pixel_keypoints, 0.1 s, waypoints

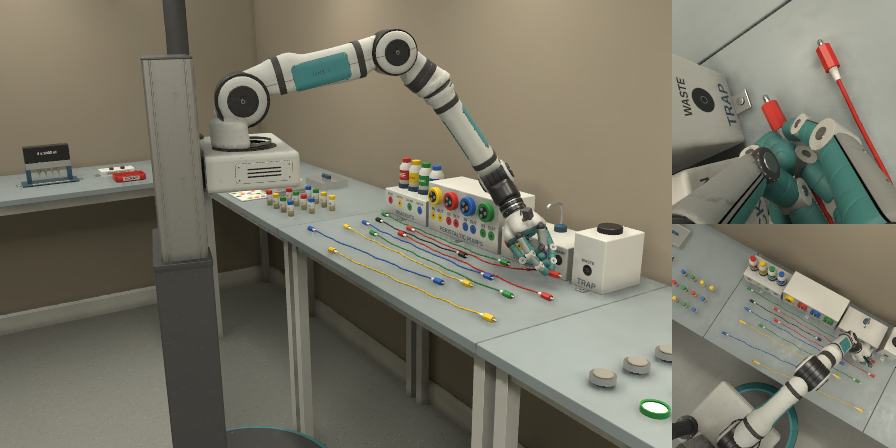R 493 104 1546, 39 87 -30, -42 46 78, 18, tips 0 30 92, 10 -2 148, -4 -8 129, 6 -11 111, -8 -2 147. Base. Camera 578, -3 -96 -27

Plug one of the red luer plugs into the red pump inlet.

R680491503711551502698563506t500498506i495501499m496497493r504498492l506500497 B500499500
